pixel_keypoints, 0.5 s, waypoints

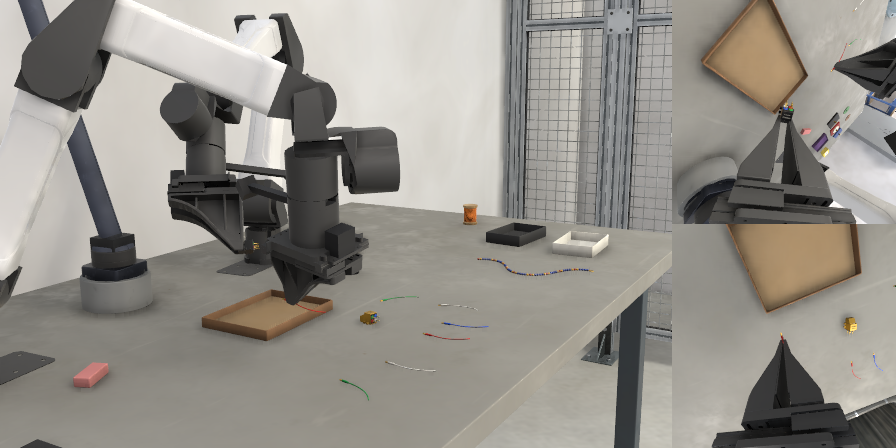R -54 86 955, 3 91 41, 67 -33 67, 1. L -133 28 1081, 7 90 -44, 7 -44 -89, 10. Camera 340, -2 -98 -20

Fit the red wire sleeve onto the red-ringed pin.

R462459539464552584465537579 L401416500402524504403533496
